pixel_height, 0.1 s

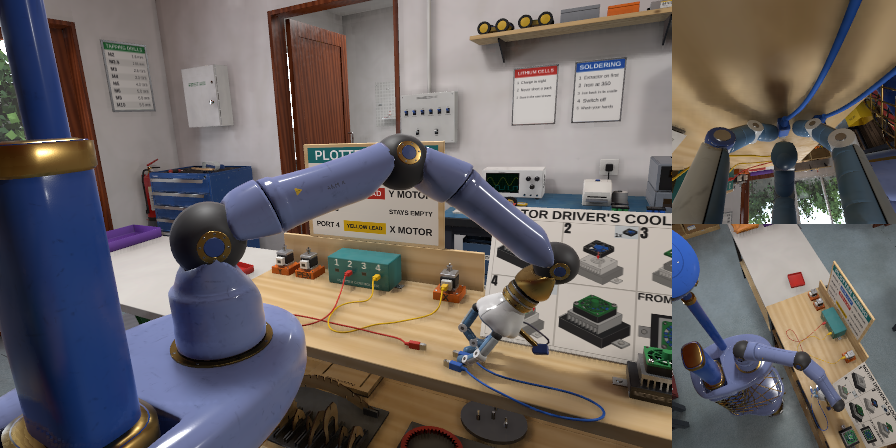R 226 465 769, -57 79 24, -77 -41 -48, 21, tips 0 -16 140, 17 10 147, 18 -10 95. Base. Camera 485, -1 24 97, 100 6 0

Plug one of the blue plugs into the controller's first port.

R461350020500500500479t500512499i484491491m500500500 B500500500
